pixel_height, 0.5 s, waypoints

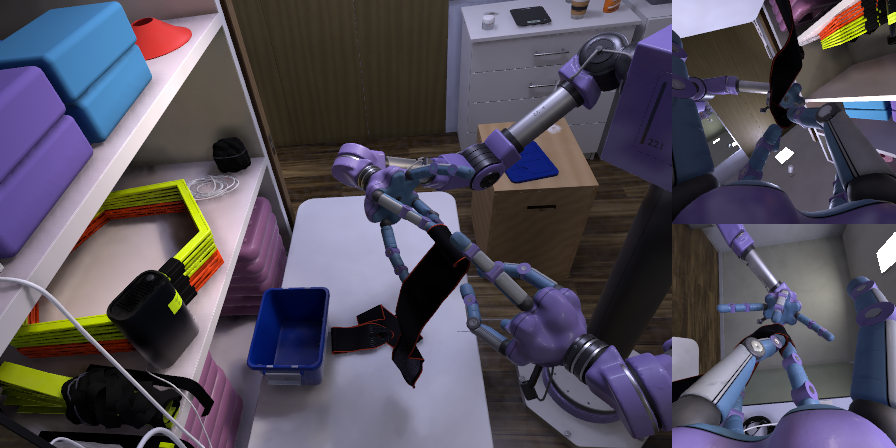R 93 602 581, 54 -2 -84, -67 -62 -41, 0, tips 0 -11 182, 116 0 177, 1 7 182, -115 0 177. L 147 625 467, -54 15 83, -76 33 -56, 21, tips 0 20 179, 146 0 158, 0 -20 179, -146 0 158. Camera 1140, -10 69 71, 99 15 0

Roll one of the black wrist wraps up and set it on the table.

R435226543532501467500t500515492i500500500m500483491r500500500 L477282516500500500499t500500500i499500501m500500500r500500500
